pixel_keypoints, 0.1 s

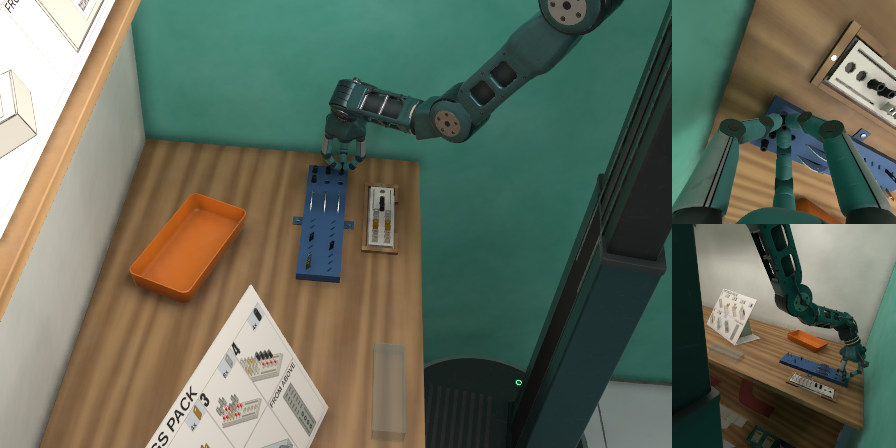R 15 -139 1911, -6 71 70, -6 70 -71, 6, tips 0 -12 151, 9 5 152, -10 6 152. Base. Camera 1292, 6 -71 -70

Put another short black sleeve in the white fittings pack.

R521342486518402485517410488t500505497i493496496m507496496 B500500500
